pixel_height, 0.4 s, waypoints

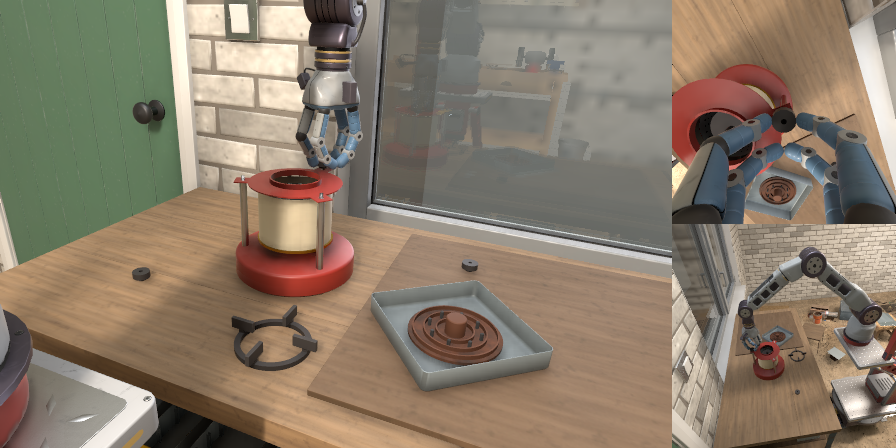R -3 217 803, 0 100 0, 76 0 65, 26, tips 18 -20 147, 18 21 147, -18 8 143, -18 -9 143. Camera 402, 1 39 92, 100 -4 0

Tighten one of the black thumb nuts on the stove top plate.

R329158185500500500510t500494499i500504500m500516503r500485503
